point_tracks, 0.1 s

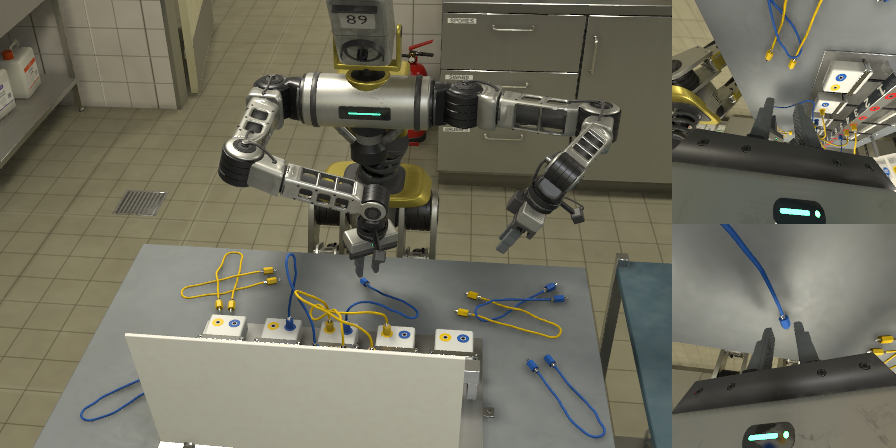R 71 101 1920, -4 70 71, -92 25 -30, 28. L 345 36 1744, -42 65 64, -33 55 -77, 28. Base. Camera 1240, -4 -82 -57
0: (370.2, 230.9, 1.835)
1: (376.1, 264.9, 1.928)
2: (356.5, 270.6, 1.913)
10: (536.9, 201.9, 1.667)
11: (501.5, 247.4, 1.725)
12: (505.6, 234.2, 1.762)
base: (0.000, 0.000, 0.000)

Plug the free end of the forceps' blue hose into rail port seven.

0: (370.1, 232.2, 1.838)
1: (375.9, 265.9, 1.931)
2: (356.5, 271.8, 1.916)
10: (536.9, 202.1, 1.667)
11: (501.5, 247.6, 1.725)
12: (505.6, 234.4, 1.762)
